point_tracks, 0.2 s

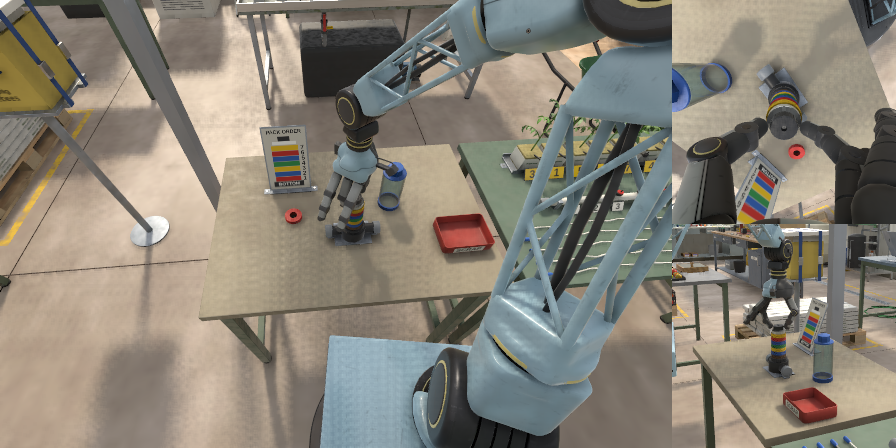R 53 -82 832, 0 58 81, -56 68 -48, 43, tips 0 -34 176, 30 118 162, 0 32 178, -30 117 163. Camera 827, 0 -58 -82
0: (356.6, 161.2, 0.734)
1: (360.1, 186.6, 0.847)
2: (348.1, 200.8, 0.817)
3: (0.000, -0.034, 0.176)
4: (0.030, 0.118, 0.162)
5: (0.000, 0.032, 0.178)
6: (-0.030, 0.117, 0.163)

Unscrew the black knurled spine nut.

0: (356.9, 161.2, 0.734)
1: (363.5, 189.0, 0.842)
2: (344.9, 198.3, 0.822)
4: (0.030, 0.124, 0.158)
6: (-0.030, 0.124, 0.158)
